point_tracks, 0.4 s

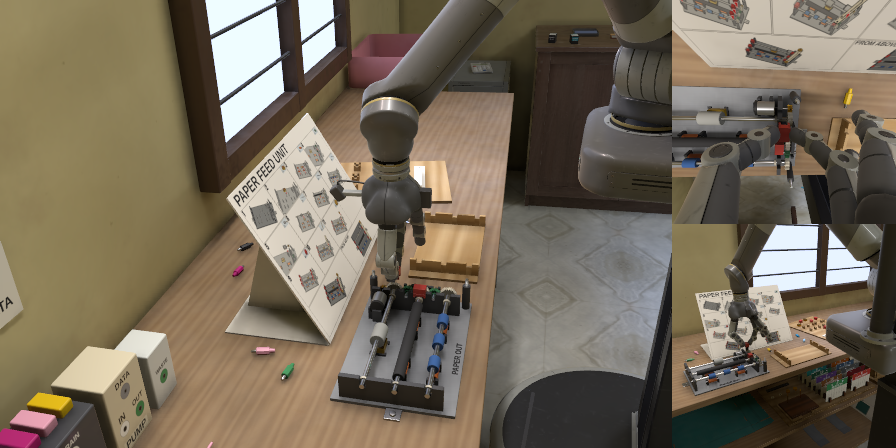R 100 70 1131, 6 86 51, 27 -50 82, 11, tips 0 -17 176, 30 97 176, 0 16 178, -30 98 175. Base. Camera 686, -6 -88 -46
0: (390.9, 202.9, 1.070)
1: (390.6, 268.2, 1.118)
2: (394.1, 258.5, 1.143)
3: (0.000, -0.017, 0.176)
4: (0.030, 0.097, 0.176)
5: (0.000, 0.016, 0.178)
6: (-0.030, 0.098, 0.175)
base: (0.000, 0.000, 0.000)

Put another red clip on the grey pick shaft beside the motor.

0: (390.6, 206.1, 1.068)
1: (391.2, 270.0, 1.120)
2: (393.4, 263.7, 1.136)
3: (0.000, -0.008, 0.172)
5: (0.000, 0.002, 0.173)
